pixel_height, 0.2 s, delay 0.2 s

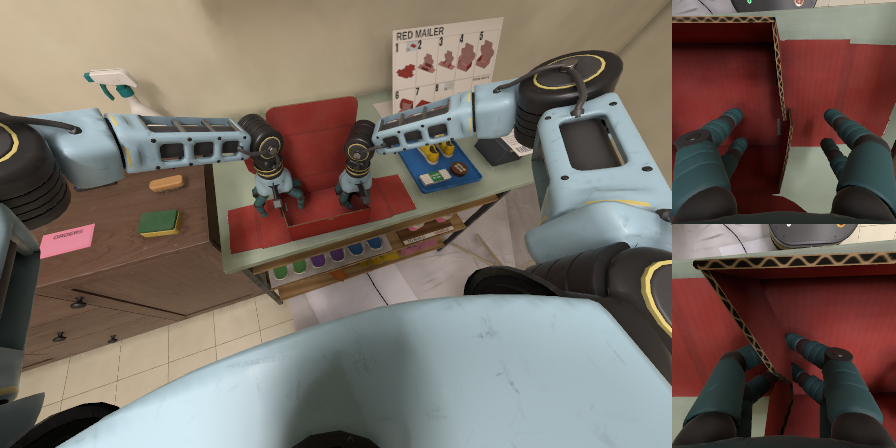R 64 554 390, -1 100 1, -97 0 -26, 0, tips 17 -5 130, 19 8 131, -19 9 128, -19 -5 129. L -135 516 348, 0 100 0, -96 0 -27, 84, tips 19 50 131, 19 -51 132, -19 -50 131, -19 51 131. Base. Head -17 61. Camera 572, 3 87 49, 100 -3 0

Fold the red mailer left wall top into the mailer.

R351202006499500499500t501522487i500467477m500472483r500529480 L269201093502548498459t500479481i500523481m500522481r500477481 B500500500 E501500
